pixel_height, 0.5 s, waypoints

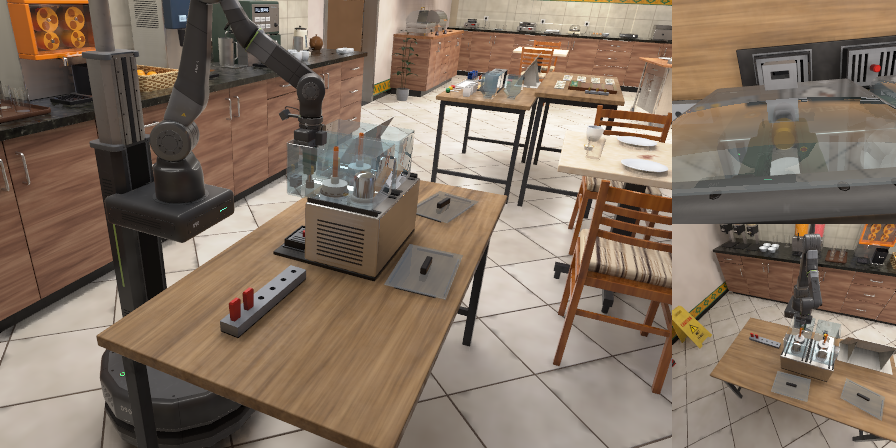R -59 461 1378, 0 100 0, 42 0 91, 21. Base. Camera 714, 2 42 91, 100 -4 0

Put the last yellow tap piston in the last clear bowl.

R309172240500500500480 B500500500
